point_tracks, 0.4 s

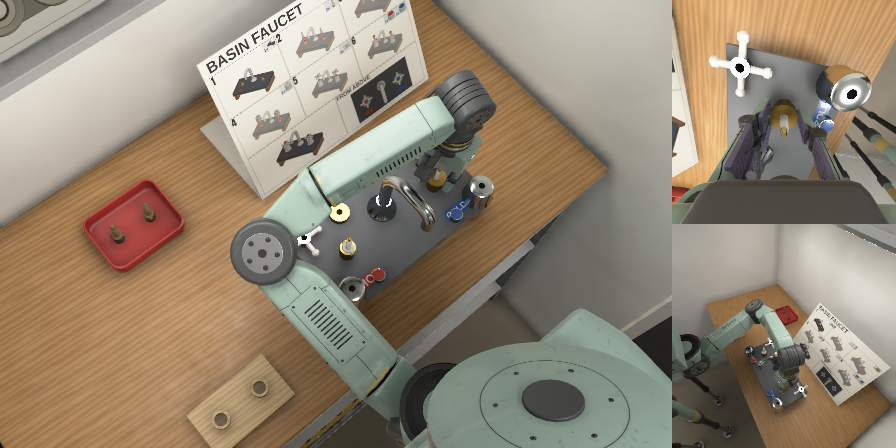R 176 -84 1360, -4 38 92, 78 59 -20, 34. Base. Camera 1328, 5 -38 -92
0: (448.8, 141.9, 1.249)
1: (423.9, 165.9, 1.366)
2: (449.1, 183.8, 1.355)
base: (0.000, 0.000, 0.000)

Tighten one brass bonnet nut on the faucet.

0: (448.3, 141.7, 1.249)
1: (420.9, 163.7, 1.367)
2: (451.2, 185.6, 1.354)
